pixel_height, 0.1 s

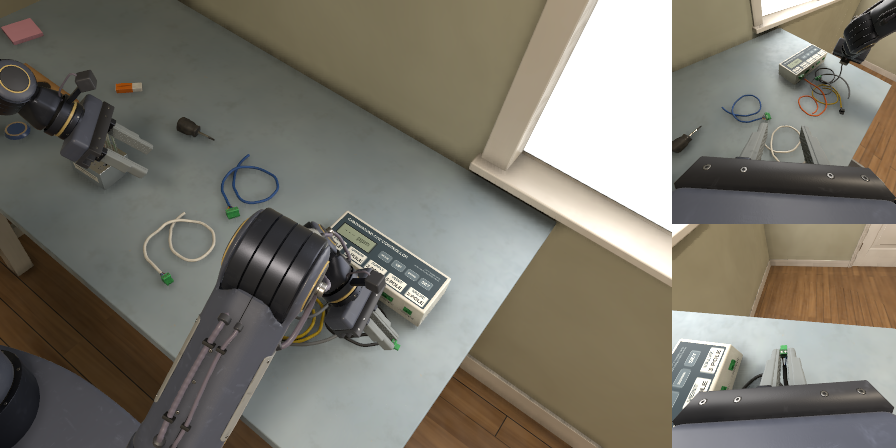R 174 894 441, 66 68 -32, -44 0 -90, 9. L -264 752 689, 77 64 3, 3 0 -100, 46. Camera 969, 8 79 60, 100 -9 0

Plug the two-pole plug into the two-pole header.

R386331076501479500491 L140158217
